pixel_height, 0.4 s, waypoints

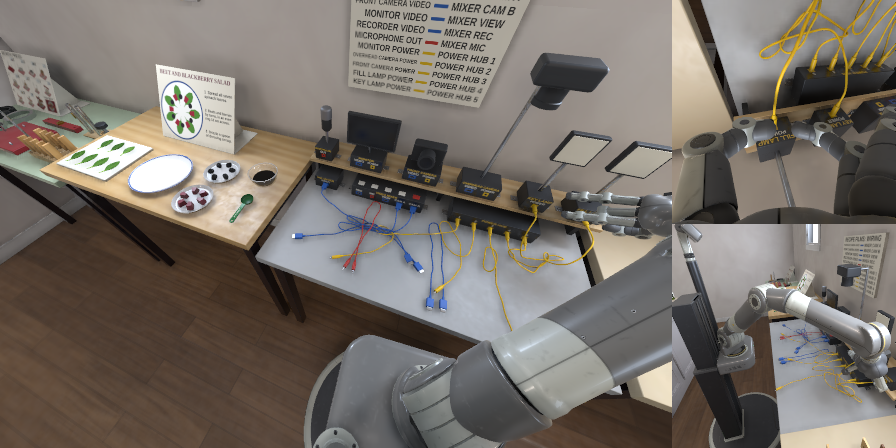R 770 537 418, -15 86 48, -90 -32 30, 18, tips 0 -22 158, 30 125 157, 0 20 160, -30 124 157. Base. Head 16 52. Camera 701, 0 79 62, 100 0 0

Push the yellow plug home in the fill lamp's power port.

R593226142499504500501t500500500i500500500m500500500r500500500 B500500500 E500500
